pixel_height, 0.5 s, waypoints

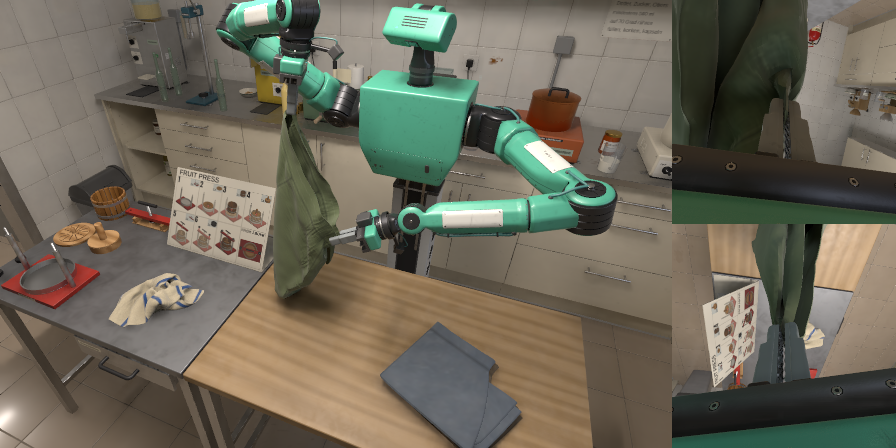R -106 339 949, -13 99 1, -6 0 -100, 3. L -5 648 844, -91 39 13, -13 2 -99, 3. Camera 985, 0 58 82, 100 0 0

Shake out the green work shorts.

R290113631500457500501 L352233365497494479497
